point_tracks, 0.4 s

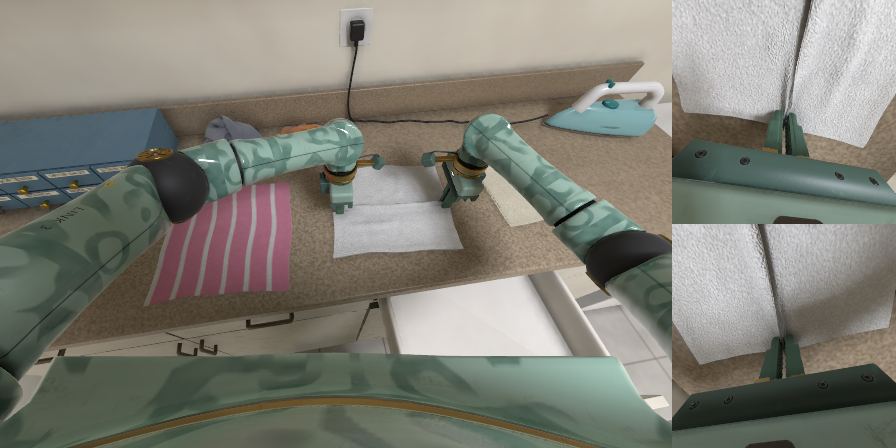R 280 -57 680, -1 52 85, -7 -85 52, 6. L 9 -42 671, 0 53 85, 7 85 -53, 6. Base. Head 0 58. Camera 1462, 0 -53 -85
0: (465.0, 167.5, 0.578)
1: (446.4, 204.7, 0.673)
2: (443.5, 196.3, 0.687)
10: (339.3, 173.7, 0.569)
11: (339.0, 210.7, 0.664)
12: (338.2, 202.2, 0.678)
base: (0.000, 0.000, 0.000)
head: (-0.001, 1.013)

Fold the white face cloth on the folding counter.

0: (465.6, 166.3, 0.576)
1: (447.0, 203.7, 0.671)
2: (444.1, 195.5, 0.685)
10: (339.0, 172.6, 0.566)
11: (338.6, 209.8, 0.662)
12: (337.9, 201.4, 0.675)
